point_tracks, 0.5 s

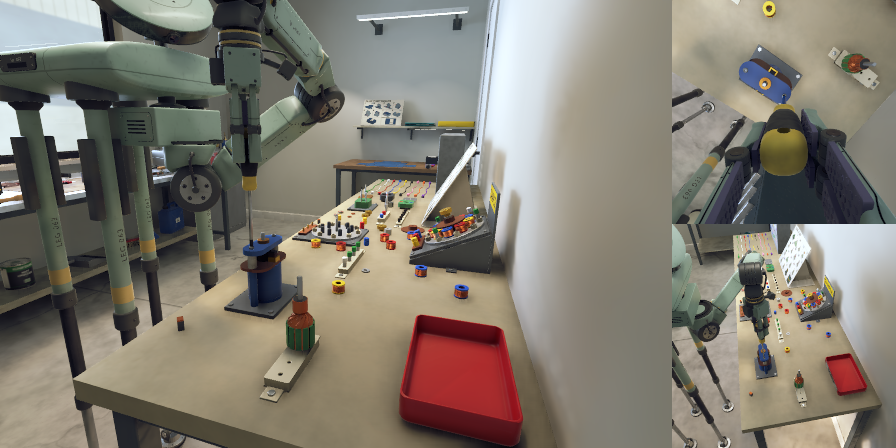R -147 -121 602, -1 96 26, 27 26 -93, 31. Base. Camera 331, 1 -96 -26
0: (240.9, 70.4, 0.570)
1: (244.6, 148.0, 0.625)
2: (245.9, 150.2, 0.578)
base: (0.000, 0.000, 0.000)

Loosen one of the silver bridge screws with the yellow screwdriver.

0: (241.6, 66.2, 0.569)
1: (247.0, 144.6, 0.620)
2: (244.7, 146.0, 0.581)
